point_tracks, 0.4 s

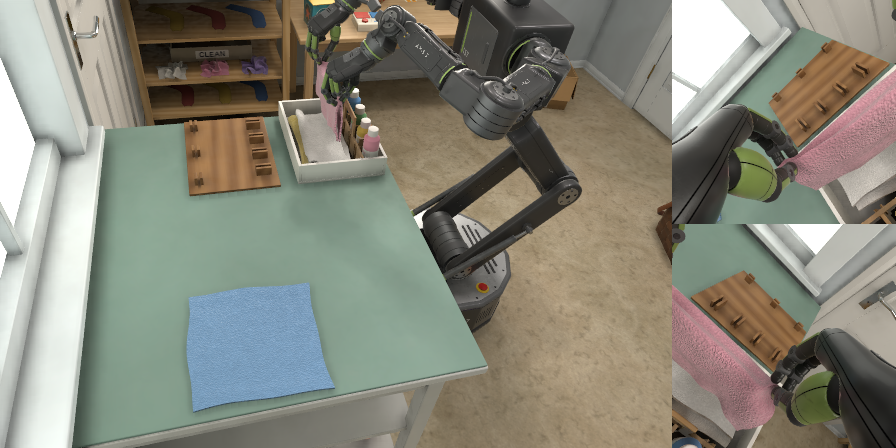R -35 -443 1384, -9 71 70, -91 22 -34, 0, tips 16 42 122, 23 59 125, 5 55 124, -10 43 56, -22 42 51. L 9 -299 1241, -9 71 70, 99 2 11, 2, tips 17 -42 122, 24 -59 125, 6 -59 125, -10 -43 56, -22 -42 51. Base. Camera 1682, 7 -71 -70
0: (325.2, 12.6, 1.300)
1: (325.2, 56.9, 1.387)
2: (318.3, 57.7, 1.380)
3: (0.016, 0.042, 0.122)
4: (0.023, 0.059, 0.125)
5: (0.005, 0.055, 0.124)
6: (-0.010, 0.043, 0.056)
7: (-0.022, 0.042, 0.051)
10: (344.1, 51.0, 1.158)
11: (343.4, 98.4, 1.243)
12: (334.5, 98.0, 1.240)
13: (0.017, -0.042, 0.122)
14: (0.024, -0.059, 0.125)
15: (0.006, -0.059, 0.125)
16: (-0.010, -0.043, 0.056)
17: (-0.022, -0.042, 0.051)
base: (0.000, 0.000, 0.000)

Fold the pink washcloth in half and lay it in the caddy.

0: (325.3, 13.1, 1.303)
1: (325.2, 57.3, 1.390)
2: (318.3, 58.1, 1.383)
3: (0.019, 0.063, 0.112)
4: (0.021, 0.045, 0.120)
5: (0.005, 0.045, 0.119)
7: (-0.021, 0.041, 0.051)
10: (344.1, 51.5, 1.161)
11: (343.1, 98.8, 1.245)
12: (334.8, 98.4, 1.243)
13: (0.018, -0.063, 0.112)
14: (0.022, -0.046, 0.120)
15: (0.005, -0.046, 0.119)
16: (-0.011, -0.043, 0.056)
